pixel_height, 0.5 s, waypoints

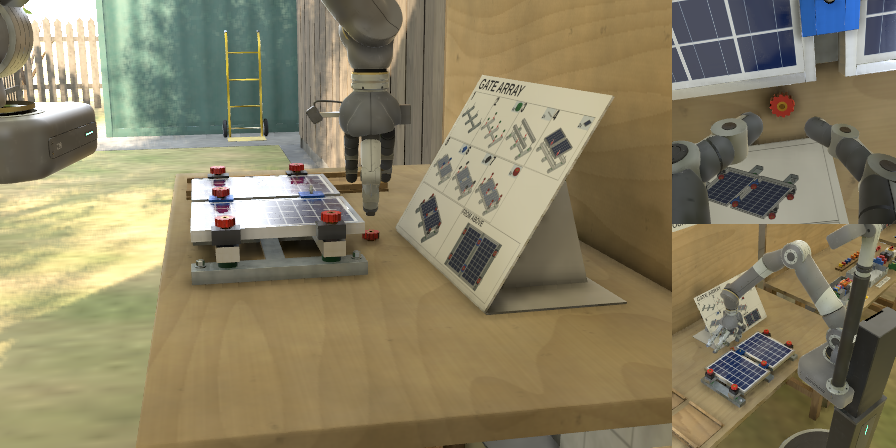R 54 275 1259, 0 100 0, 2 0 100, 37, tips 0 -31 175, 30 124 157, 0 29 178, -30 124 157. Base. Camera 348, 0 25 97, 100 1 0

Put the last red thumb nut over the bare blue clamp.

R370225024500500500501t500500500i500499501m500500500r500499501 B500500500
